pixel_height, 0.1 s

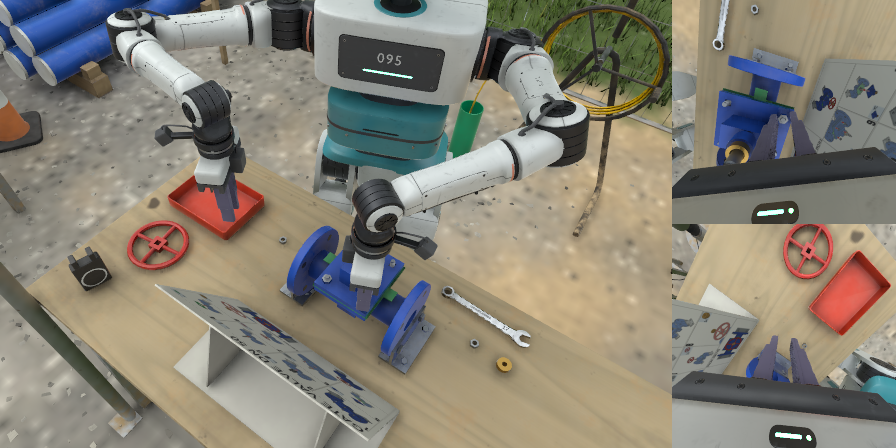R -193 749 637, 0 100 0, 10 0 99, 23. L 74 787 461, 0 100 0, -19 0 -98, 23. Base. Camera 962, 2 78 63, 100 -3 0

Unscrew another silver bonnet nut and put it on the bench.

R230209213500500500500 L363296175500559500500 B500500500
